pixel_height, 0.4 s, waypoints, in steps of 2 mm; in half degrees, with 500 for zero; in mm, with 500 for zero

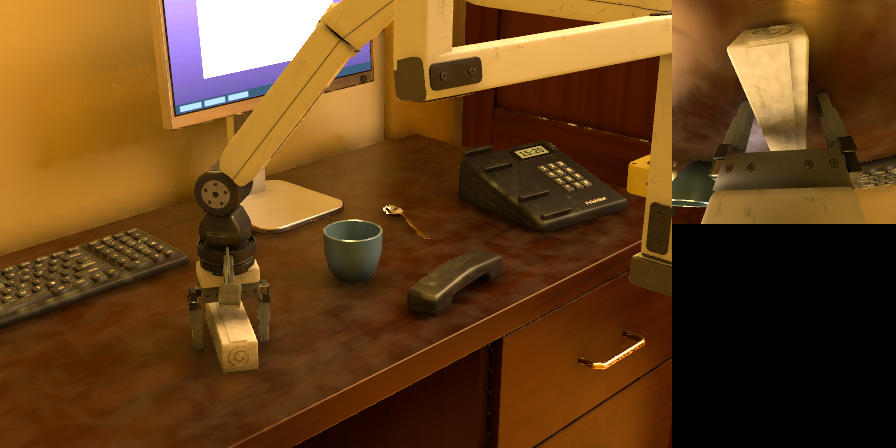R -133 587 1161, 0 100 0, -97 0 -25, 68. Camera 1352, 0 36 93, 100 1 0

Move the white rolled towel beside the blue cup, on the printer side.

R230333383500500500460
